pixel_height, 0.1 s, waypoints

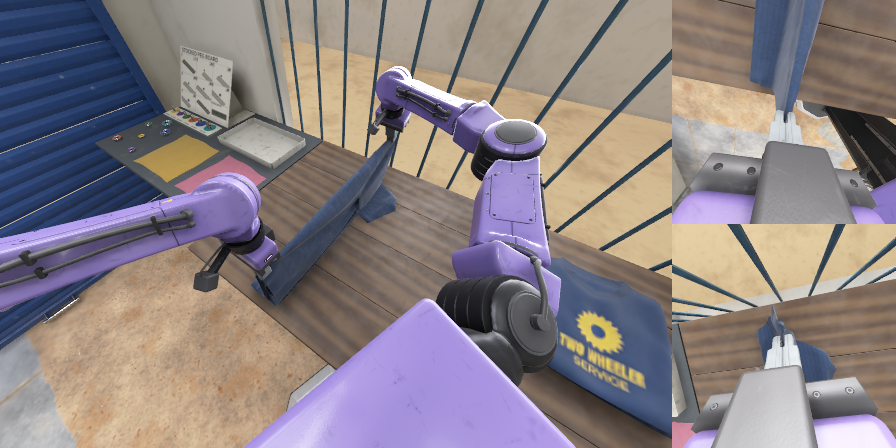R 193 436 724, 20 91 37, 82 4 -57, 4. L -156 439 219, -3 100 2, 82 4 -57, 4. Base. Head -35 52. Camera 637, 0 79 62, 100 0 0

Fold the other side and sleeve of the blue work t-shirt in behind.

R394140189500500493496 L267276185497501496497 B500500500 E503501
